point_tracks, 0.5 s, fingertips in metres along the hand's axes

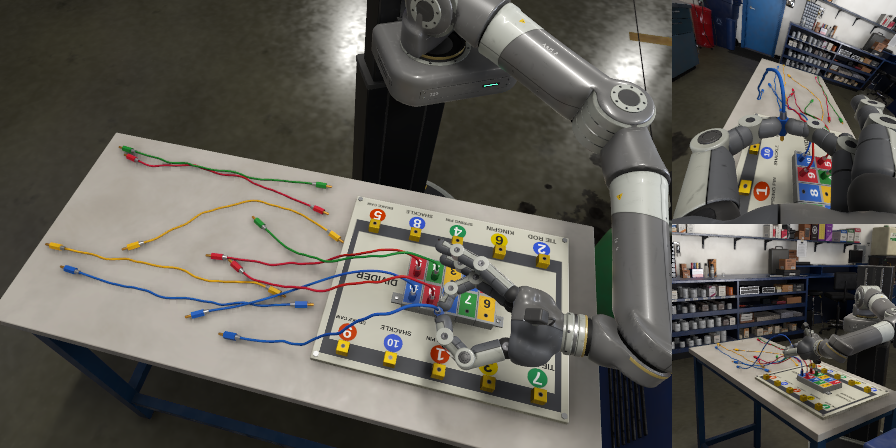R 160 135 781, -93 -11 36, 24 -91 33, 4, tips 0 -16 158, 30 96 176, 0 11 161, -30 95 176. Base. Camera 919, 0 -56 -83
0: (520.5, 324.6, 0.737)
1: (437.1, 318.0, 0.777)
2: (439.7, 303.0, 0.785)
3 thumb: (0.000, -0.016, 0.158)
4 index: (0.030, 0.096, 0.176)
5 middle: (0.000, 0.011, 0.161)
6 ring: (-0.030, 0.095, 0.176)
base: (0.000, 0.000, 0.000)

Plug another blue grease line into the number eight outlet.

0: (529.3, 296.1, 0.814)
1: (453.1, 289.5, 0.852)
2: (455.1, 278.3, 0.859)
3 thumb: (0.000, 0.000, 0.147)
4 index: (0.030, 0.094, 0.177)
5 middle: (0.000, -0.014, 0.142)
6 ring: (-0.030, 0.094, 0.177)
